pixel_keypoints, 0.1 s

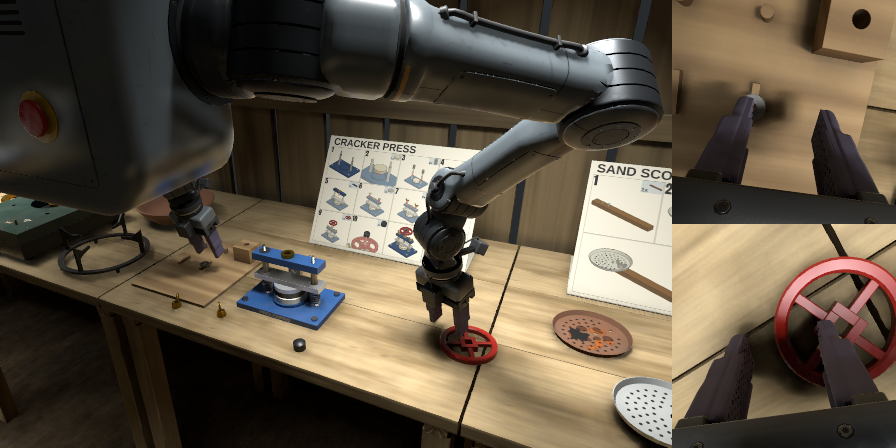R 216 185 920, 21 81 55, 66 30 -69, 50. L -304 59 1150, 18 73 65, 89 16 -43, 46. Base. Camera 595, -2 -91 -42

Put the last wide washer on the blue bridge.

R605572500 L351482512380541513358534510 B500500500
